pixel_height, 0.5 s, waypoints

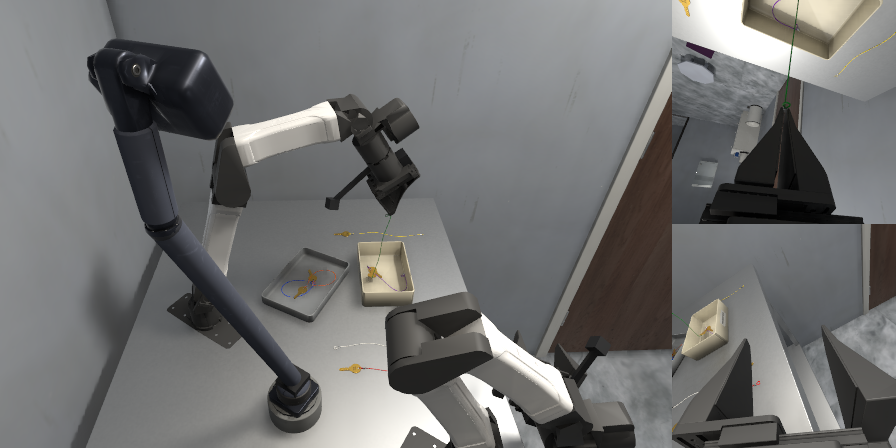R 373 676 520, 12 30 95, 95 24 -19, 75. L 121 585 799, 51 85 12, -23 0 97, 3. Camera 810, 0 61 79, 100 -1 0

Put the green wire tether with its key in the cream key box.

R538342134500500500500 L384253122500500500497
